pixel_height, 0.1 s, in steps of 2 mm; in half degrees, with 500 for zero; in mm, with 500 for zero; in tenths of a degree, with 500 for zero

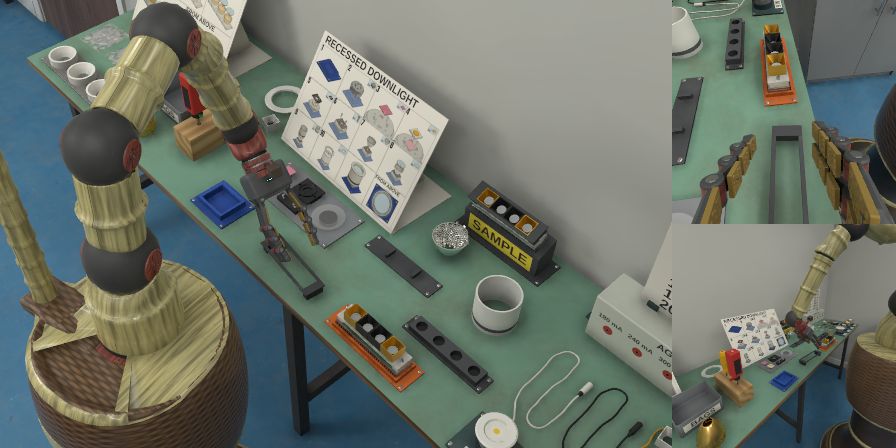R -94 1382 1190, 42 70 -57, -80 0 -59, 64. Base. Camera 2287, -1 74 67, 100 1 0

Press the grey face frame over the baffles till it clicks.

R286242441501502501500 B500500500
